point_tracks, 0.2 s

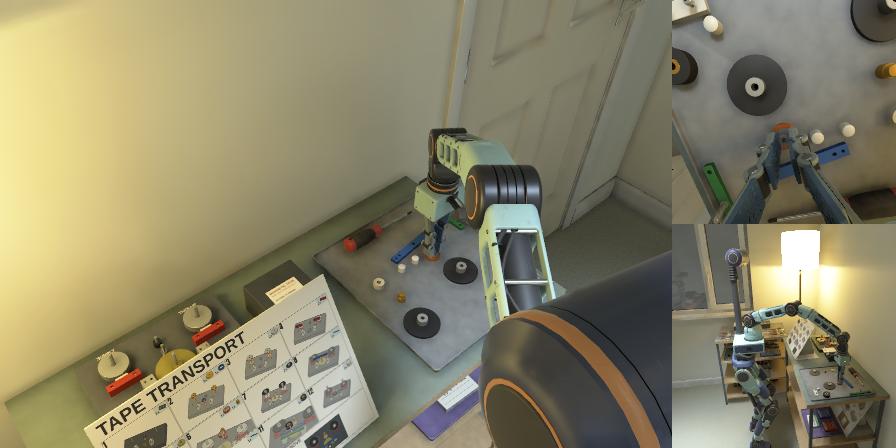R 216 49 1413, 1 71 70, -78 44 -45, 12. Base. Camera 1056, 0 -72 -70
0: (438.1, 205.5, 1.329)
1: (437.4, 241.8, 1.421)
2: (427.1, 248.5, 1.406)
base: (0.000, 0.000, 0.000)

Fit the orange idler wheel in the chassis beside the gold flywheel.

0: (438.1, 201.8, 1.321)
1: (436.8, 238.9, 1.412)
2: (427.6, 244.9, 1.399)
